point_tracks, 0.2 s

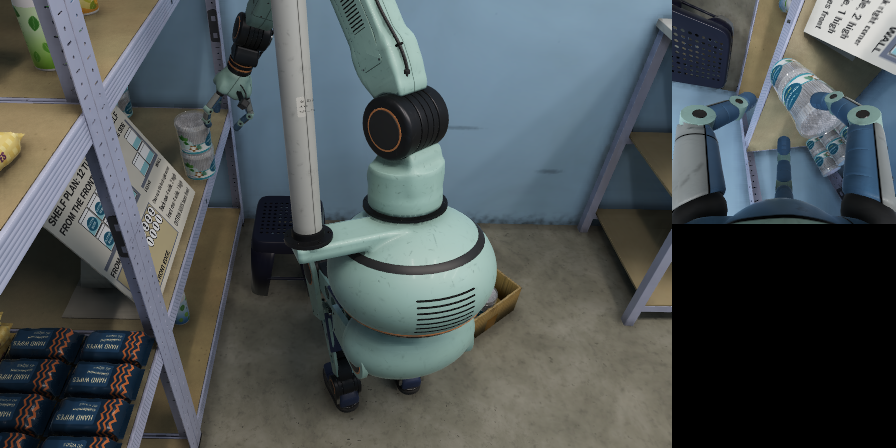R -294 -270 1415, -41 67 62, -90 -39 -18, 69, tips 0 -43 146, 36 21 147, -37 21 147. Base. Camera 1393, 2 -75 -66
0: (234.1, 78.8, 1.340)
1: (236.5, 124.9, 1.423)
2: (203.7, 110.2, 1.407)
3: (0.000, -0.043, 0.146)
4: (0.036, 0.021, 0.147)
5: (-0.037, 0.021, 0.147)
base: (0.000, 0.000, 0.000)

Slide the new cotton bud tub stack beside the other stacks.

0: (235.0, 96.1, 1.372)
1: (238.3, 139.2, 1.456)
2: (208.5, 128.8, 1.439)
3: (0.000, -0.038, 0.146)
4: (0.029, 0.017, 0.146)
5: (-0.031, 0.018, 0.146)
